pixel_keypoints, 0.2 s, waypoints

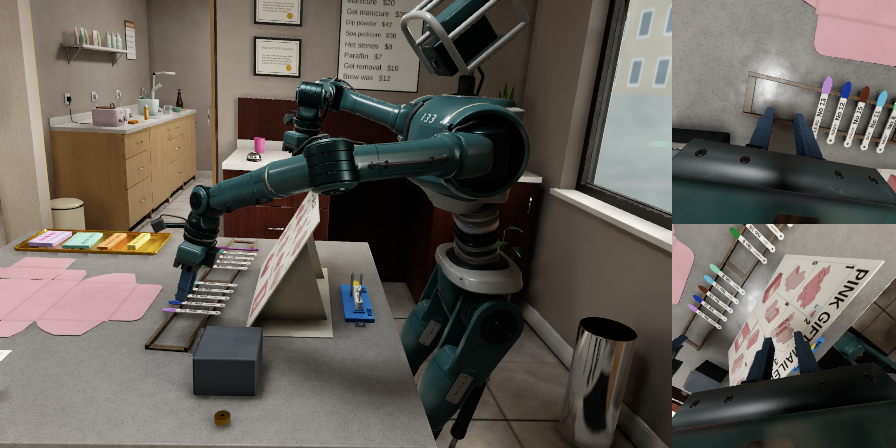R -89 -113 1283, -15 92 36, 63 -19 75, 28. L -319 142 1072, -32 91 28, 6 -28 96, 28. Base. Camera 547, 5 -96 -28

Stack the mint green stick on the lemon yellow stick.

R429397508416468504427462508 L363523500353592500345606500 B500500500
